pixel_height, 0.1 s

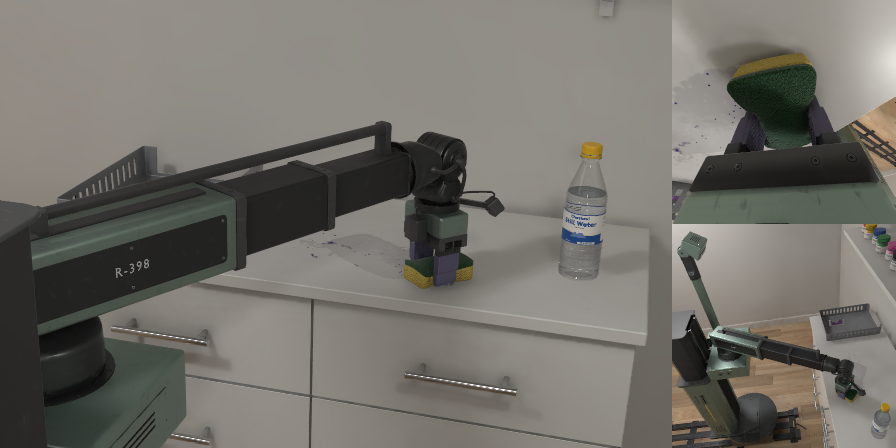R 167 628 1507, 0 100 1, 52 0 -86, 50. Base. Camera 646, 1 35 94, 100 -2 0

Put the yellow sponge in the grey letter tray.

R435270018500500500498 B500500500
